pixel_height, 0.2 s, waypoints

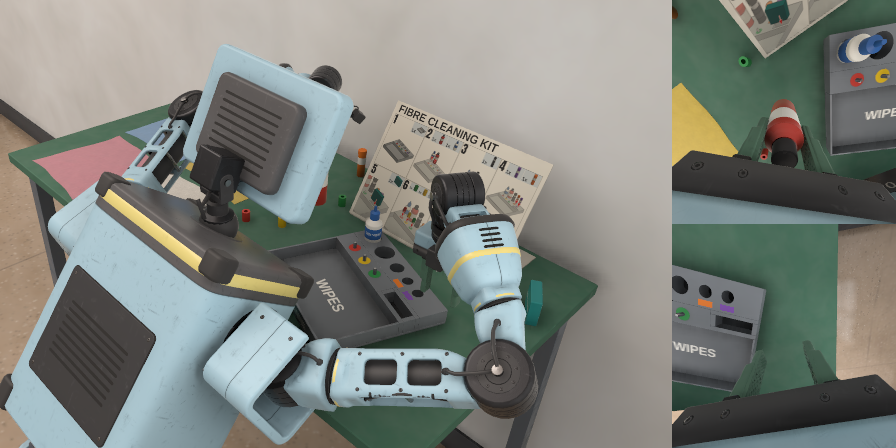R 232 769 937, 1 100 0, 77 0 -64, 52. L 3 764 1348, 0 100 1, 3 1 -100, 43. Base. Camera 920, 3 56 83, 100 -6 0

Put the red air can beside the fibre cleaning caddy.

L326185156500503500490
